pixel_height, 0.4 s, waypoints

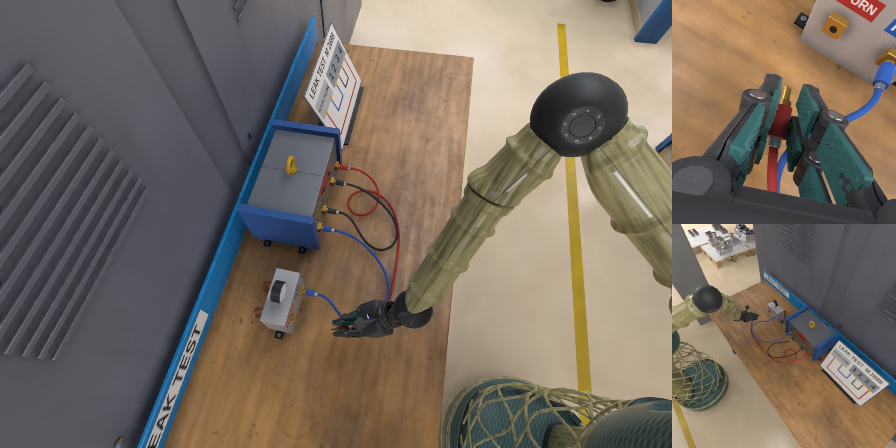R -35 974 178, -70 71 -5, -6 0 100, 17. Base. Camera 1066, -5 89 45, 100 6 0

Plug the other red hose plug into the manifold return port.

R320322086501534500483 B500500500
